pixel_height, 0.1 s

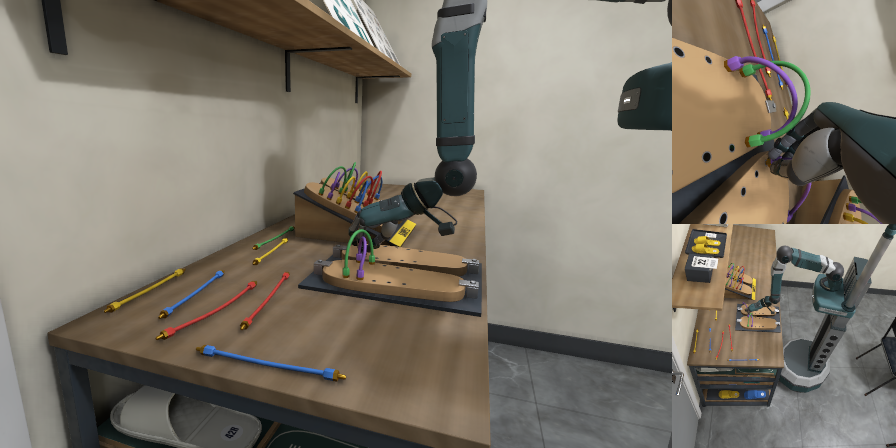R 66 257 813, -24 87 44, -97 -21 -12, 0, tips 13 39 124, 24 52 125, 4 56 126. Base. Camera 307, 0 25 97, 100 -1 0

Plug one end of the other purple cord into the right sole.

R365248047500500499500t506524490i497489495m501485493 B500500500
